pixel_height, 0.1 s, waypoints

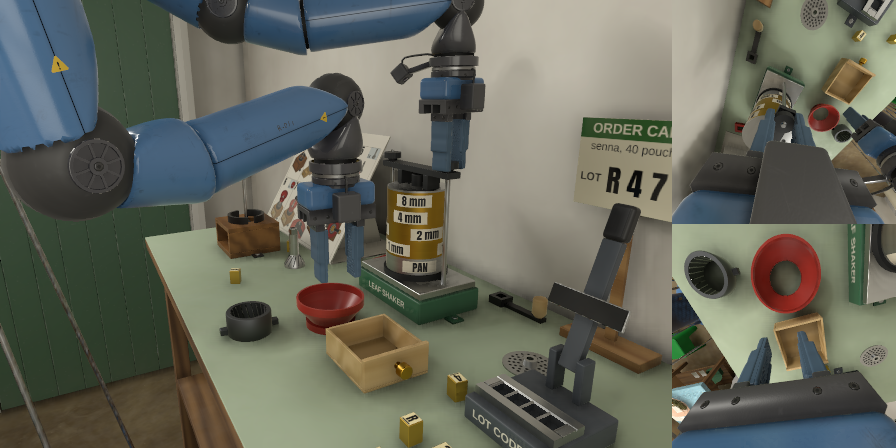R -2 238 626, 0 100 -1, 93 0 38, 38. L 171 107 732, 0 100 0, -75 0 -66, 27. Base. Camera 361, 0 27 96, 100 2 0

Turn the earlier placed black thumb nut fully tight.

R336268123 L448161254500553500474 B499500500
